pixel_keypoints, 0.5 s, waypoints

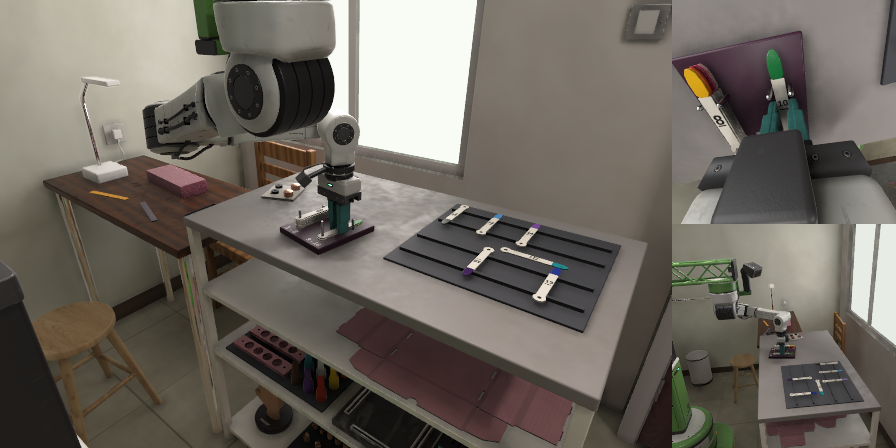R 8 4 998, 1 90 44, 66 33 -68, 15. Base. Camera 1321, -1 -90 -44

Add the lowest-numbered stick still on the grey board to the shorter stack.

R502426499495495504509505494 B500500500
